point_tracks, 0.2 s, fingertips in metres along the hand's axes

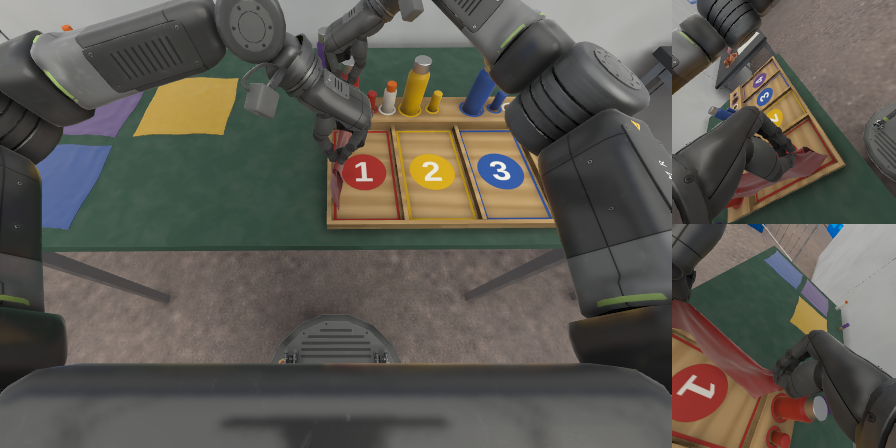R 16 -289 531, 0 47 89, -100 -1 0, 0, tips 17 38 124, 24 47 125, 6 43 123, -10 43 56, -22 42 51. L 14 -117 438, 1 46 89, -100 0 1, 0, tips 15 -29 123, 22 -41 122, 5 -39 121, -10 -43 56, -22 -42 51. Base. Head 0 57. Camera 1312, 0 -46 -89
0: (344.5, 15.4, 0.424)
1: (347.3, 83.9, 0.531)
2: (337.7, 83.8, 0.531)
3 thumb: (0.017, 0.038, 0.124)
4 index: (0.024, 0.047, 0.125)
5 middle: (0.006, 0.043, 0.123)
6 ring: (-0.010, 0.043, 0.056)
7 little: (-0.022, 0.042, 0.051)
10: (345.4, 90.2, 0.332)
11: (337.5, 154.8, 0.438)
12: (349.2, 154.9, 0.438)
13 thumb: (0.015, -0.029, 0.123)
14 index: (0.022, -0.041, 0.122)
15 middle: (0.005, -0.039, 0.121)
16 ring: (-0.010, -0.043, 0.056)
17 little: (-0.022, -0.042, 0.051)
base: (0.000, 0.000, 0.000)
head: (0.000, 1.001)

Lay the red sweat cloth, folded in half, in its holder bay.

0: (344.1, 15.4, 0.424)
1: (347.1, 83.8, 0.531)
2: (337.2, 83.8, 0.531)
3 thumb: (0.019, 0.066, 0.110)
4 index: (0.018, 0.033, 0.118)
5 middle: (0.004, 0.034, 0.116)
6 ring: (-0.010, 0.044, 0.056)
7 little: (-0.021, 0.041, 0.051)
10: (344.8, 90.1, 0.332)
11: (337.1, 154.7, 0.438)
12: (348.8, 154.7, 0.438)
13 thumb: (0.018, -0.052, 0.114)
14 index: (0.018, -0.032, 0.117)
15 middle: (0.004, -0.033, 0.117)
16 ring: (-0.011, -0.042, 0.056)
base: (0.001, -0.029, 0.000)
